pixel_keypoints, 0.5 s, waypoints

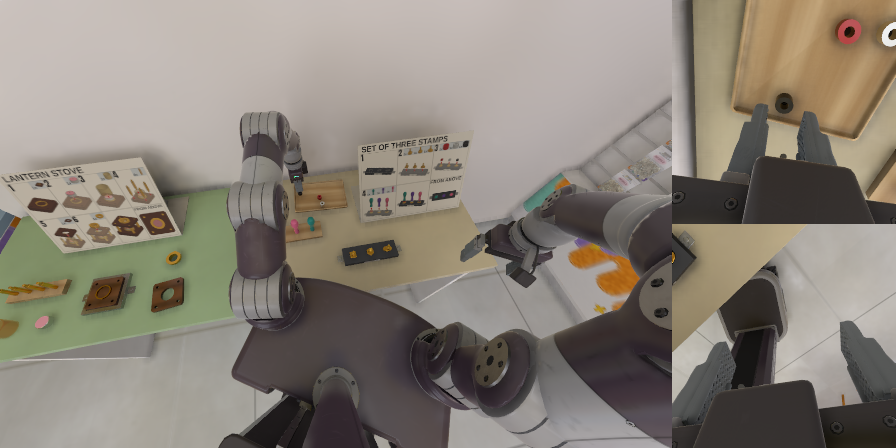R 361 90 532, 0 49 87, 94 29 -16, 94. L -154 -159 926, 0 50 87, 22 85 -48, 28. Base. Camera 782, 0 -50 -87

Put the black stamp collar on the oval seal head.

R686523500 L459422543465457539463445538 B500500500
